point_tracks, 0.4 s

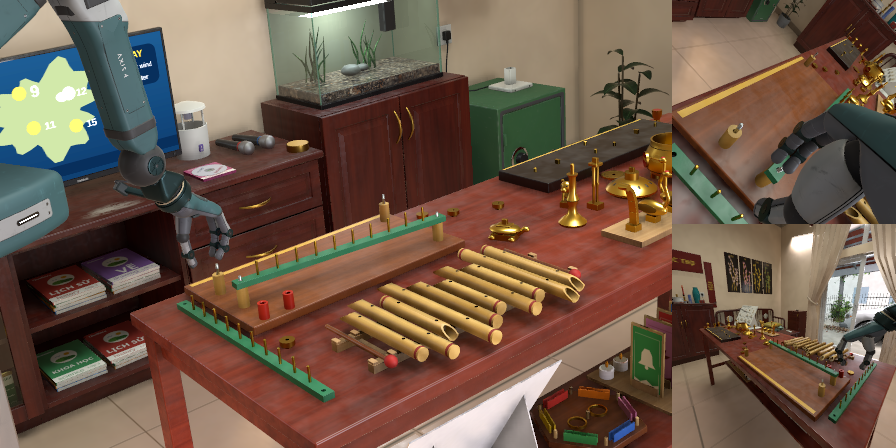R -236 57 1686, 5 93 36, 69 -30 66, 37, tips 15 21 124, 24 73 126, 6 73 125. Base. Camera 1551, -10 -93 -36
0: (196.1, 191.5, 1.642)
1: (190.7, 259.8, 1.667)
2: (215.5, 249.7, 1.705)
3: (0.015, 0.021, 0.124)
4: (0.024, 0.073, 0.126)
5: (0.006, 0.073, 0.125)
base: (0.000, 0.000, 0.000)

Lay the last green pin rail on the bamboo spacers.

0: (199.2, 192.8, 1.634)
1: (196.3, 260.6, 1.662)
2: (217.3, 252.0, 1.693)
3: (0.016, 0.029, 0.123)
4: (0.024, 0.068, 0.125)
5: (0.006, 0.069, 0.124)
base: (0.000, 0.000, 0.001)
